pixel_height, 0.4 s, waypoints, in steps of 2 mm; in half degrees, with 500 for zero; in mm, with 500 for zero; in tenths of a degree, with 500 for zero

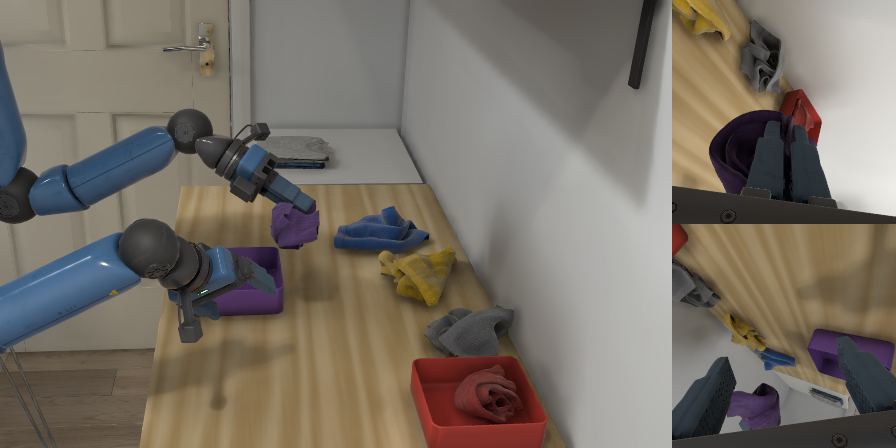R -121 638 1081, 44 66 61, -86 51 7, 89. L -36 575 1278, 85 49 -19, 28 -73 -63, 10. Base. Camera 1590, 1 43 90, 100 -3 0

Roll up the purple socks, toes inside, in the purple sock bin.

L309198518519505474497 B500500500
